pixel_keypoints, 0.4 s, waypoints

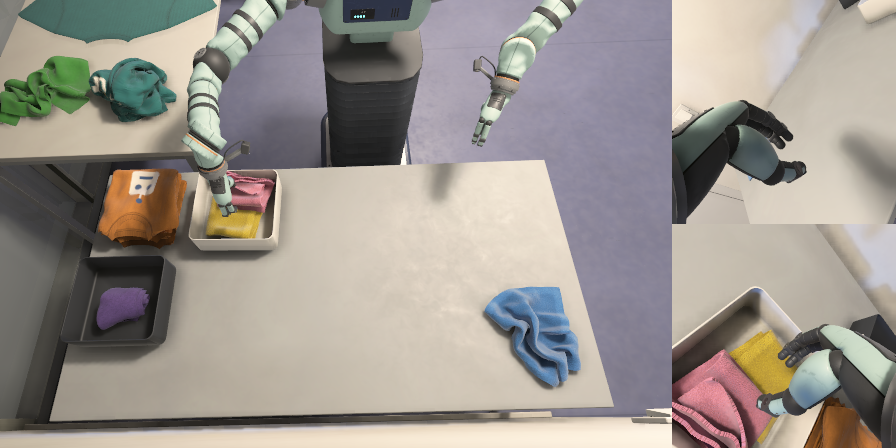R -263 -69 1045, 3 6 100, 0 100 -6, 48, tips 12 9 104, 18 69 105, 3 69 105. L 359 -222 1035, -5 59 81, 39 -73 56, 28, tips 12 -19 104, 18 -60 105, 3 -60 105. Base. Camera 1797, -3 -42 -91

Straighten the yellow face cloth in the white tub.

R382443504397431504396475503t500500500i500500500m500500500 L657308500642357502639377498t500500500i500500500m500500500 B507500500
